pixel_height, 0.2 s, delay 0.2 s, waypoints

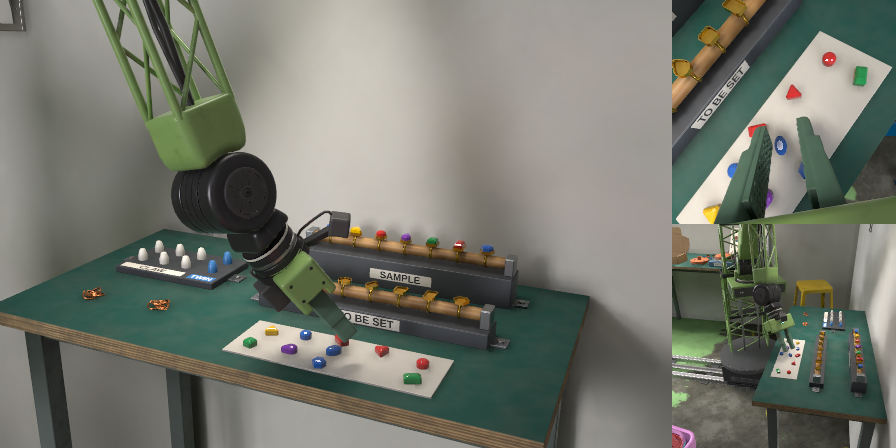R 11 395 816, 55 80 25, 41 0 -91, 25. Camera 432, 0 30 95, 100 0 0

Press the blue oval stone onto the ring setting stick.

R341336025499509504500
